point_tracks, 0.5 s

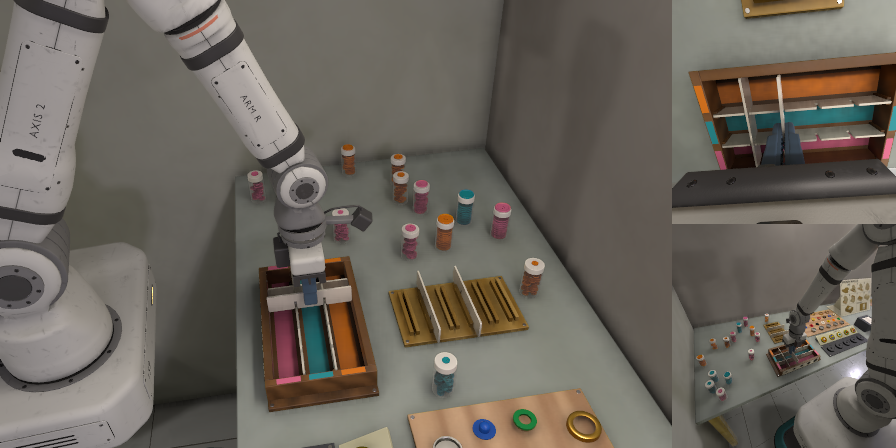R -41 111 921, 5 79 61, 14 60 -78, 2. Base. Camera 704, -5 -79 -61
0: (302.6, 234.7, 0.847)
1: (308.4, 288.7, 0.930)
2: (309.9, 298.6, 0.912)
base: (0.000, 0.000, 0.000)

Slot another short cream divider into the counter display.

0: (303.0, 240.9, 0.855)
1: (308.9, 294.4, 0.936)
2: (310.3, 303.4, 0.920)
